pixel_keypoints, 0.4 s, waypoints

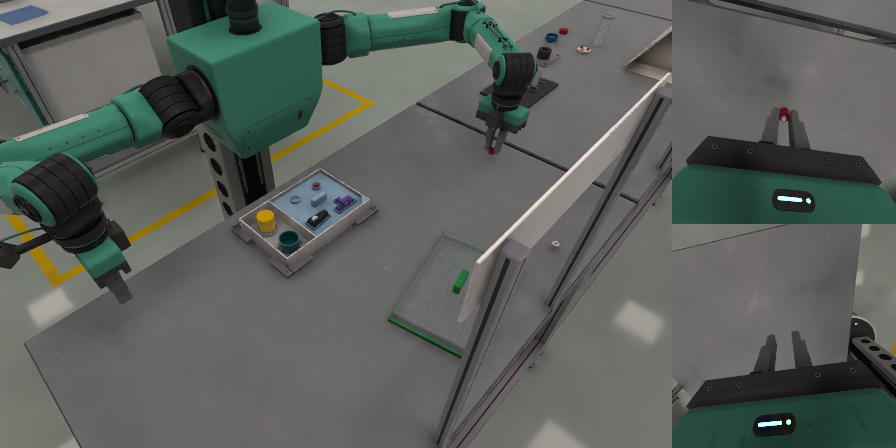R -344 103 706, 3 70 71, -70 -49 51, 23. L 404 -199 1147, 2 70 71, 70 49 -51, 15. Base. Camera 749, -3 -70 -71

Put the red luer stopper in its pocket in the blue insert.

R251518500 L647307468642375472632368469 B500500500
